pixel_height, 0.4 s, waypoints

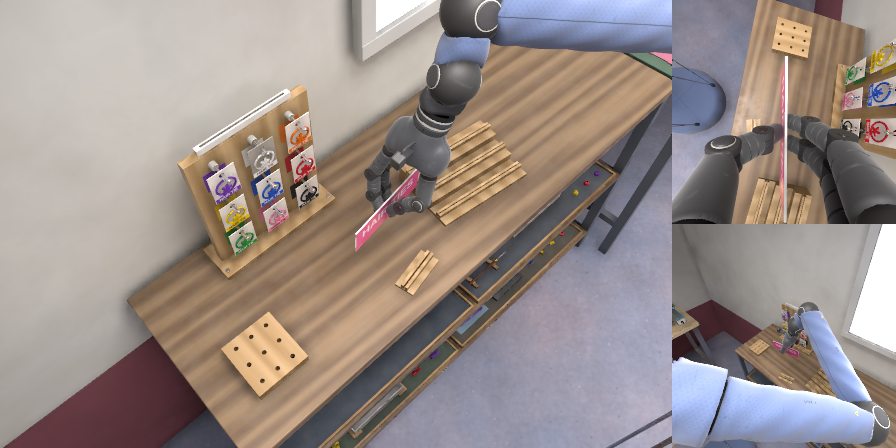R 53 834 591, -34 93 -16, -73 -14 67, 0, tips 0 -11 176, 15 8 178, -15 9 178. Base. Camera 1069, -4 83 55, 100 5 0

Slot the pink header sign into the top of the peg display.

R326143350502505498500t500523488i500481491m500483492
